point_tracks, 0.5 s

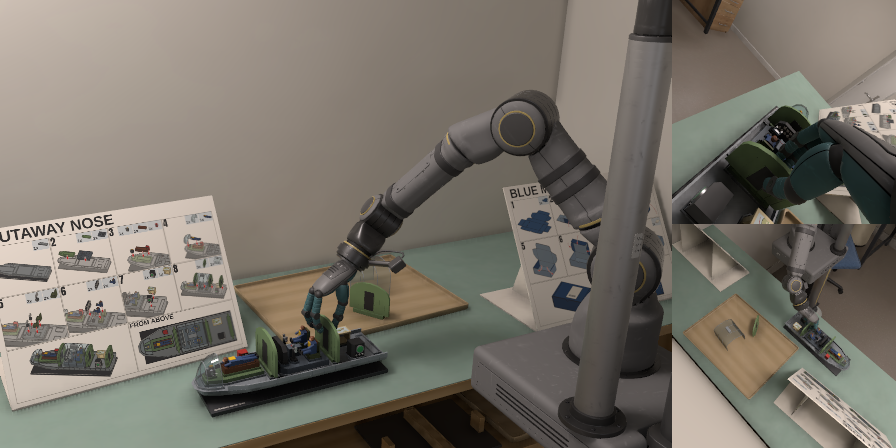R -17 179 1308, -7 95 29, -87 9 -48, 17, tips 13 25 105, 18 54 105, 4 54 105. Base. Camera 710, 2 -94 -34
0: (329.8, 260.1, 1.273)
1: (334.6, 322.0, 1.317)
2: (316.4, 325.2, 1.299)
3: (0.013, 0.025, 0.105)
4: (0.018, 0.054, 0.105)
5: (0.004, 0.054, 0.105)
base: (0.000, 0.000, 0.000)

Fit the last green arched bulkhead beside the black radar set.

0: (330.8, 245.7, 1.267)
1: (335.5, 308.3, 1.311)
2: (317.5, 311.4, 1.293)
3: (0.013, 0.024, 0.104)
5: (0.004, 0.053, 0.105)
